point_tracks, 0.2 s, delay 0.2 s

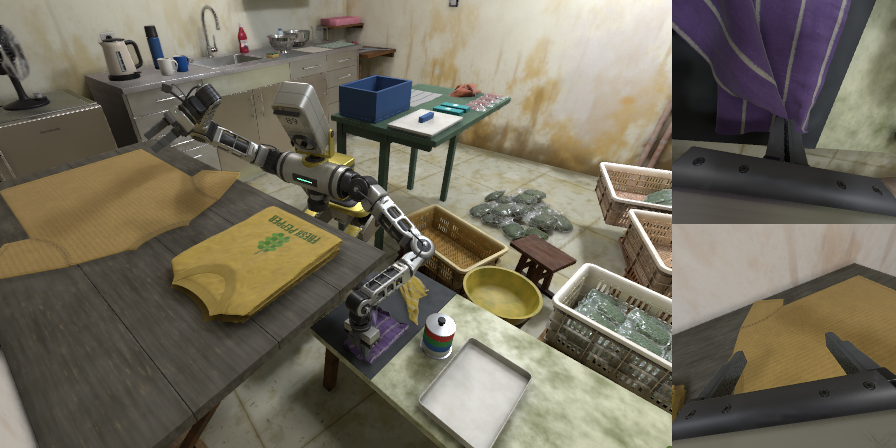R -538 -243 1018, -74 66 -12, -54 -47 69, 110. L 92 418 1124, 12 88 47, 68 27 -68, 3. Base. Camera 1003, -2 -83 -56
0: (184.2, 114.7, 1.033)
1: (155.7, 147.3, 0.972)
2: (148.0, 133.6, 1.063)
10: (360.1, 324.6, 1.068)
11: (365.9, 353.9, 1.116)
12: (360.8, 350.3, 1.131)
base: (0.000, 0.000, 0.000)

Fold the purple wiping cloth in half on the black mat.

10: (360.1, 324.4, 1.067)
11: (367.1, 354.6, 1.112)
12: (359.6, 349.2, 1.134)
